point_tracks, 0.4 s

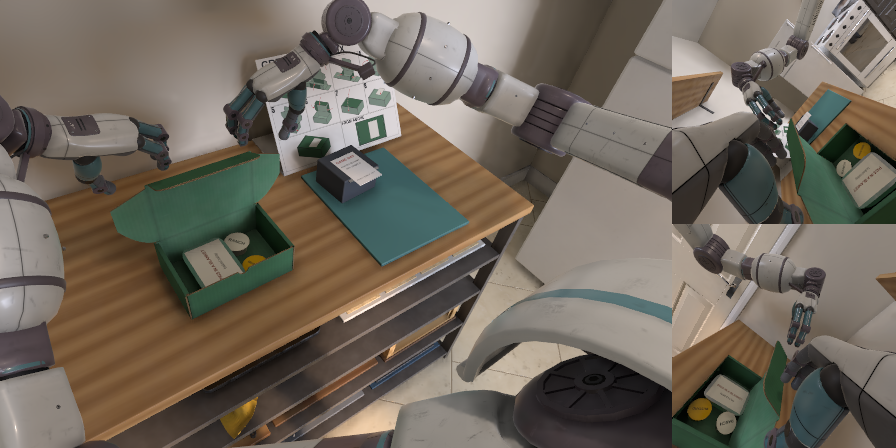R -139 -175 866, -34 67 66, -79 18 -59, 72, tips 21 12 153, 30 105 154, 6 104 154. L -338 -86 751, -5 32 94, -83 51 -22, 72, tips 21 -12 153, 30 -105 154, 6 -104 154. Base. Camera 1650, 9 -70 -71
0: (279.1, 76.7, 0.788)
1: (283.3, 130.6, 0.894)
2: (241.0, 133.3, 0.839)
3: (0.021, 0.012, 0.153)
4: (0.030, 0.105, 0.154)
5: (0.006, 0.104, 0.154)
10: (100.7, 134.9, 0.638)
11: (106.6, 185.2, 0.741)
12: (157.8, 158.2, 0.762)
13: (0.021, -0.012, 0.153)
14: (0.030, -0.105, 0.154)
15: (0.006, -0.104, 0.154)
base: (0.000, 0.000, 0.000)

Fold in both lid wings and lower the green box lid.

0: (271.0, 71.2, 0.840)
1: (267.3, 129.7, 0.929)
2: (238.8, 132.3, 0.849)
3: (0.022, 0.012, 0.153)
4: (0.030, 0.104, 0.154)
5: (0.006, 0.104, 0.155)
10: (75.6, 134.1, 0.662)
11: (106.8, 178.5, 0.778)
12: (152.7, 156.1, 0.769)
